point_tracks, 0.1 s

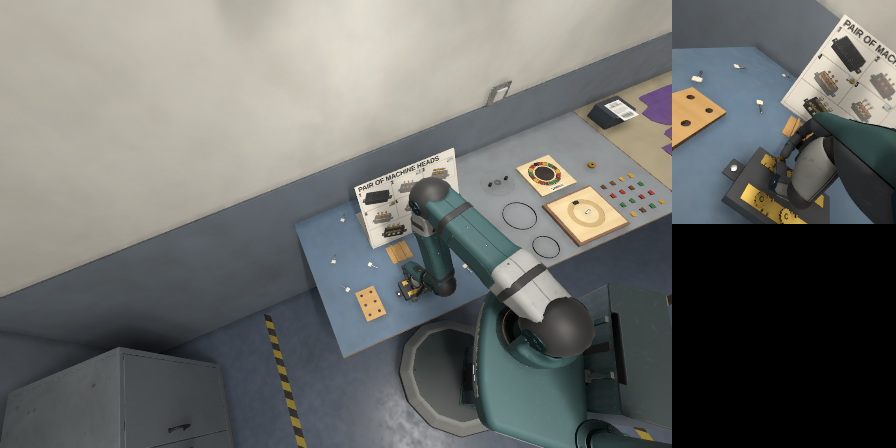R 279 216 1171, 0 55 84, -36 -78 51, 2, tips 18 34 106, 19 57 108, 7 44 65. Base. Camera 1205, -13 -48 -87
0: (414.2, 265.8, 1.071)
1: (408.8, 281.7, 1.166)
2: (406.0, 276.7, 1.177)
3: (0.018, 0.034, 0.106)
4: (0.019, 0.057, 0.108)
5: (0.007, 0.044, 0.065)
base: (0.000, 0.000, 0.000)

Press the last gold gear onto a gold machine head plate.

0: (413.6, 266.1, 1.078)
1: (408.3, 281.9, 1.173)
2: (405.9, 277.4, 1.183)
3: (0.018, 0.036, 0.105)
4: (0.019, 0.053, 0.106)
